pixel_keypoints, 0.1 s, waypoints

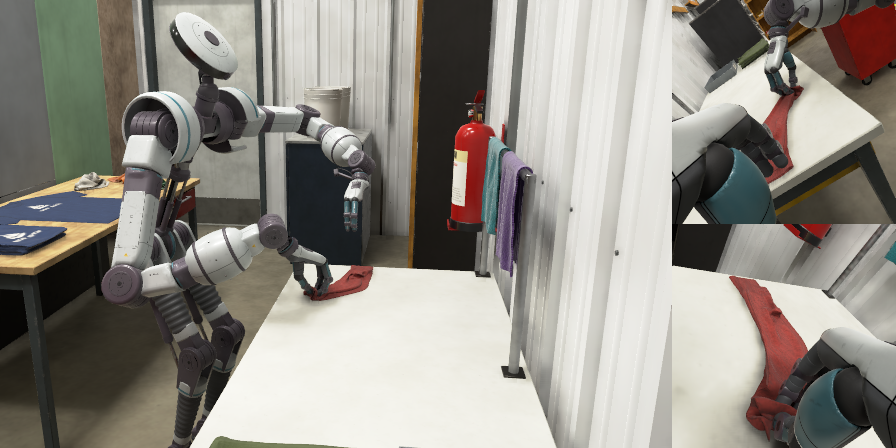R -74 206 1854, 6 96 29, 90 -18 40, 0, tips 23 54 149, 29 75 153, 6 74 152. L 58 1 2234, -2 99 14, 13 -13 98, 76, tips 21 -10 153, 30 -106 155, 6 -106 154. Base. Camera 1502, 0 -97 -26

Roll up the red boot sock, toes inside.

R474544502472600500480597502t502518492i500484494m501492497 L512448511513493514510499510t500500500i500500500m500501500 B500500500
